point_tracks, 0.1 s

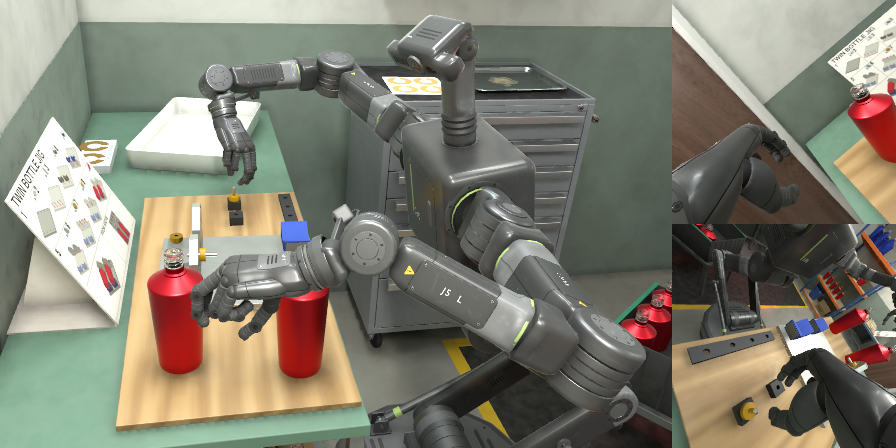R -235 -116 1605, -17 88 44, 66 43 -61, 38, tips 15 21 124, 24 73 126, 6 73 125, -10 40 66, -21 39 59. L -143 128 875, -46 79 40, 89 40 23, 40, tips 15 -19 124, 24 -75 126, 7 -74 125, -10 -40 66, -21 -39 59. Base. Camera 762, 5 -89 -46
0: (242.1, 126.5, 1.553)
1: (229.7, 169.4, 1.623)
2: (243.5, 178.8, 1.588)
3: (0.015, 0.021, 0.124)
4: (0.024, 0.073, 0.126)
5: (0.006, 0.073, 0.125)
6: (-0.010, 0.040, 0.066)
7: (-0.021, 0.039, 0.059)
10: (264.0, 249.9, 0.827)
11: (246.3, 329.7, 0.882)
12: (203.5, 312.7, 0.868)
13: (0.015, -0.019, 0.124)
14: (0.024, -0.075, 0.126)
15: (0.007, -0.074, 0.125)
16: (-0.010, -0.040, 0.066)
17: (-0.021, -0.039, 0.059)
base: (0.000, 0.000, 0.000)

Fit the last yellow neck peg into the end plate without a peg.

0: (232.9, 127.5, 1.577)
1: (226.2, 170.8, 1.650)
2: (239.4, 178.9, 1.612)
3: (0.015, 0.020, 0.124)
4: (0.024, 0.074, 0.126)
7: (-0.021, 0.039, 0.060)
10: (263.8, 249.7, 0.827)
11: (246.0, 329.4, 0.882)
12: (203.2, 312.4, 0.868)
14: (0.024, -0.075, 0.125)
16: (-0.010, -0.040, 0.065)
17: (-0.021, -0.039, 0.060)
